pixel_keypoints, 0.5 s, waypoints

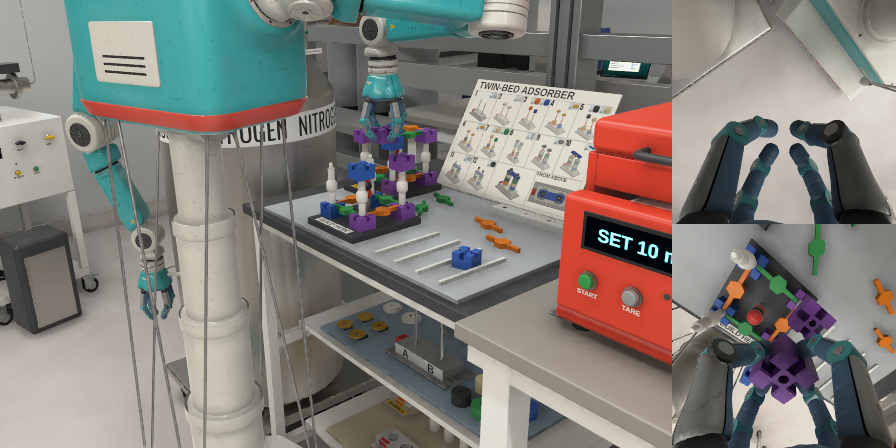R 101 -187 1357, 4 94 34, 49 28 -83, 34, tips 0 -24 122, 23 0 122, 0 23 122, -24 0 122. L -459 231 1685, 4 94 34, 76 19 -62, 20, tips 0 17 123, 17 0 123, 0 -17 123, -17 0 123. Base. Camera 1361, -4 -94 -34

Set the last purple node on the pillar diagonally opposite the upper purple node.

R496284529494365523504370534t500520490i472500484m500473485r528500484 L318568500327633501320629498t500500500i500500500m500500500r500500500 B500500500
